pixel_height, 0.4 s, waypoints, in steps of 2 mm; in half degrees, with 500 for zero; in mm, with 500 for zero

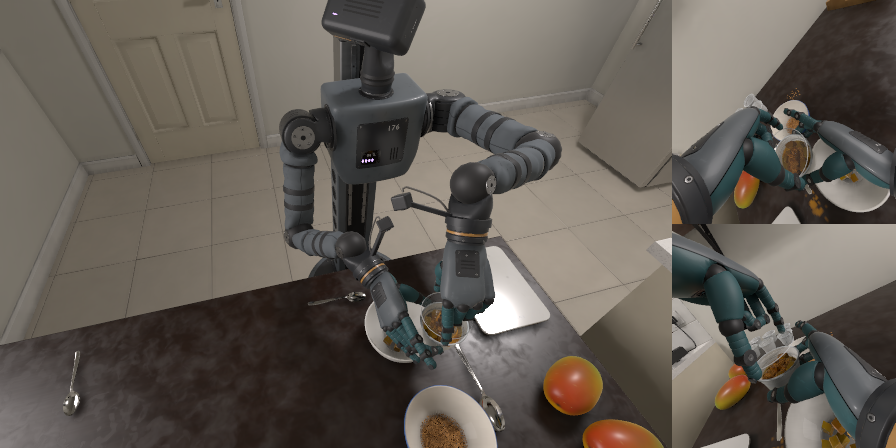R 179 575 288, 88 38 -27, -22 -19 -96, 90, tips 14 11 127, 26 143 97, 3 89 127, -14 82 125, -29 104 102. L 172 519 283, 0 100 -1, 10 1 99, 59, tips 15 5 125, 15 -95 125, 6 -44 70, -9 -40 62, -22 -39 57. Camera 1464, -1 73 69, 100 1 0

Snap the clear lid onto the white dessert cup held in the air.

R437324444497500503485t499513499i500500500m500493499r501495500l500500500 L440316466501500496485t500496501i500504501m500500500r500500500l500500500
